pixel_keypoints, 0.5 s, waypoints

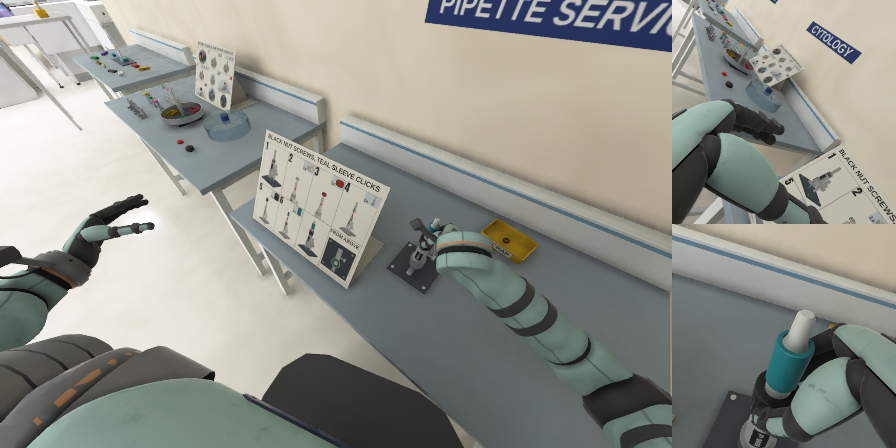R 226 40 559, -27 26 93, 81 -47 36, 28, tips 14 20 104, 18 60 106, 3 61 105. L -352 -21 413, 77 -45 46, 64 52 -56, 81, tips 13 10 103, 18 -89 104, 3 -89 105. Base. Camera 624, -3 -64 -77

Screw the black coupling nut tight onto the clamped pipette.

R626509492582530501598517497t500497500i500503500m500503500 L220529498312503499303462499 B500500500
